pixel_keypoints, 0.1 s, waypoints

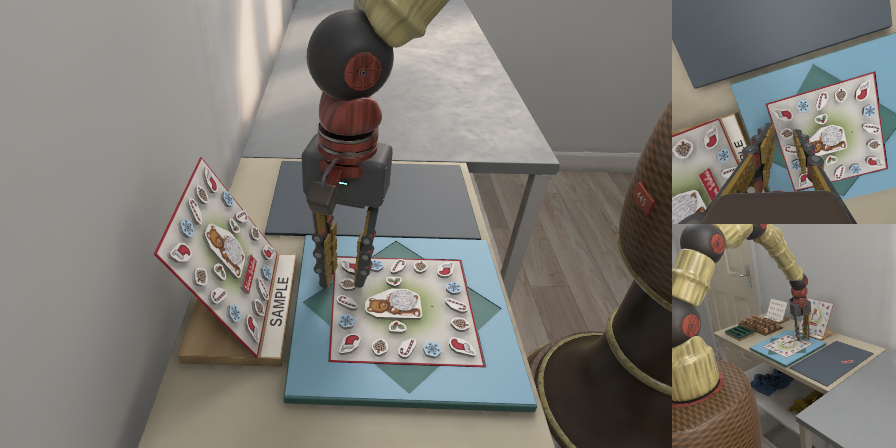R 11 57 648, -1 78 62, 96 18 -21, 30. Camera 495, 0 -78 -63

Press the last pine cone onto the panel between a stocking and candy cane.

R496452515479560513515570513
